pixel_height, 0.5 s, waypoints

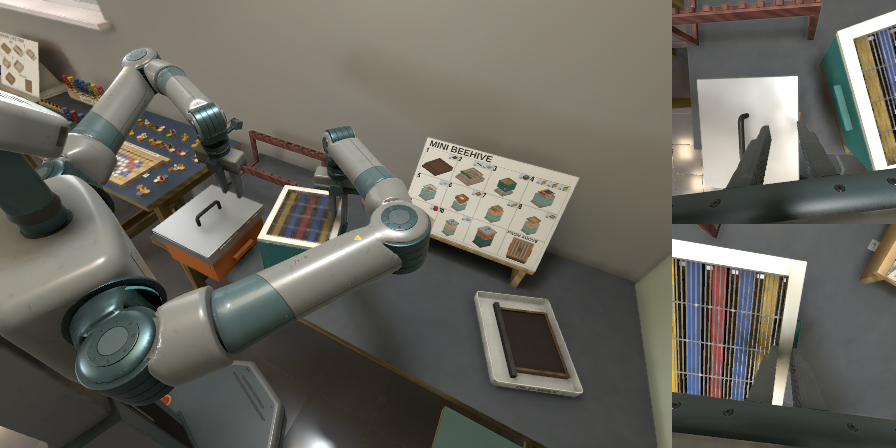R 16 671 696, 1 100 0, 98 0 -20, 19. L -308 627 766, -2 98 18, 93 9 -35, 39. Base. Camera 902, 1 71 71, 100 -1 0

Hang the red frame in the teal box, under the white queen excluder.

R337217231500500501481 L231190275501500501500 B500500500
